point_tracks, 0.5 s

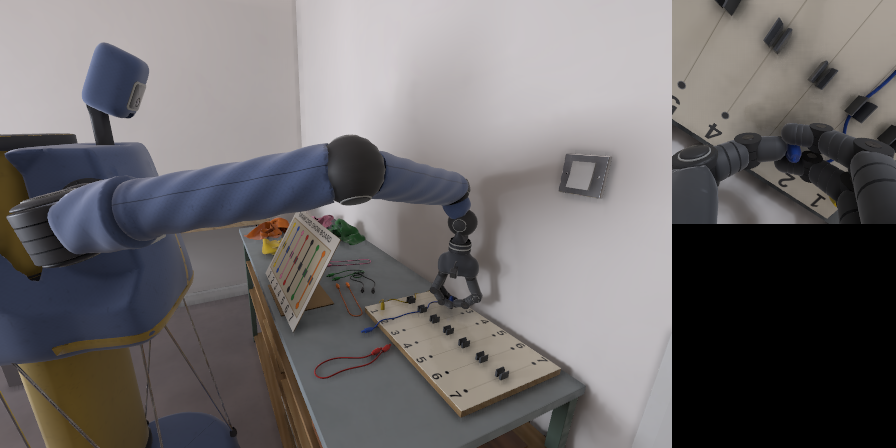R 355 246 953, 2 95 31, -84 -15 52, 0, tips 0 -9 158, 15 7 160, -15 1 159. Base. Camera 566, -1 -96 -29
0: (456.5, 268.3, 0.916)
1: (456.2, 305.4, 0.948)
2: (449.3, 303.5, 0.958)
3: (0.000, -0.009, 0.158)
4: (0.015, 0.007, 0.160)
5: (-0.015, 0.001, 0.159)
base: (0.000, 0.000, 0.000)

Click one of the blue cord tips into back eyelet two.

0: (456.5, 268.3, 0.915)
1: (456.1, 305.4, 0.947)
2: (449.3, 303.5, 0.957)
3: (0.000, 0.001, 0.162)
4: (0.015, 0.006, 0.166)
5: (-0.015, 0.002, 0.166)
